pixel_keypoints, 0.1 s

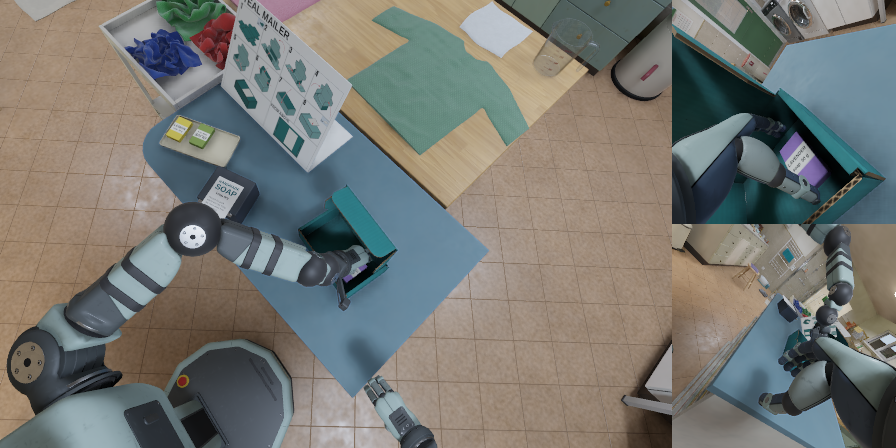R 87 376 754, -19 13 97, -52 -85 1, 45, tips 13 11 104, 17 69 105, 4 68 105, -10 69 102. L 48 114 936, -6 33 94, -82 53 -24, 81, tips 13 9 104, 20 -87 105, 5 -88 106, -8 -33 55. Base. Camera 1814, 6 -33 -94

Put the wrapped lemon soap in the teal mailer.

R559795499546777499533742499t500500500i500500500m500501500r500500500 L523539450502572457531543456t500494501i500502501m500502500r500499500 B500500500
